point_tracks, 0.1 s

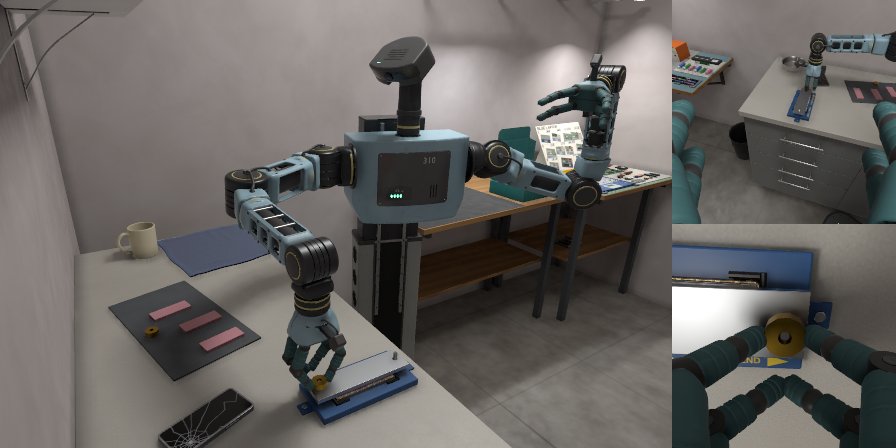R -39 264 774, 0 94 35, -84 19 -50, 20, tips 19 -17 130, 19 19 131, -19 5 126, -19 -5 126. L 529 -249 975, -68 52 -53, -71 -28 64, 112, tips 19 66 131, 19 -66 131, -19 -66 131, -19 66 131. Base. Camera 1440, -1 -94 -35
0: (311.8, 313.6, 0.732)
1: (322.9, 367.8, 0.784)
2: (303.4, 376.1, 0.764)
3: (0.019, -0.017, 0.130)
4: (0.019, 0.019, 0.131)
5: (-0.019, 0.005, 0.126)
6: (-0.019, -0.005, 0.126)
10: (591.5, 92.3, 1.039)
11: (541.8, 108.4, 1.018)
12: (604.6, 115.0, 0.933)
13: (0.019, 0.066, 0.131)
14: (0.019, -0.066, 0.131)
15: (-0.019, -0.066, 0.131)
16: (-0.019, 0.066, 0.131)
base: (0.000, 0.000, 0.000)

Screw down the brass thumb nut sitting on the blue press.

0: (318.5, 312.9, 0.733)
1: (326.7, 371.4, 0.775)
2: (312.9, 370.8, 0.776)
3: (0.019, 0.002, 0.121)
4: (0.019, -0.010, 0.116)
5: (-0.019, -0.009, 0.118)
6: (-0.019, 0.009, 0.118)
10: (591.5, 92.4, 1.038)
11: (541.9, 108.4, 1.017)
12: (604.7, 115.0, 0.933)
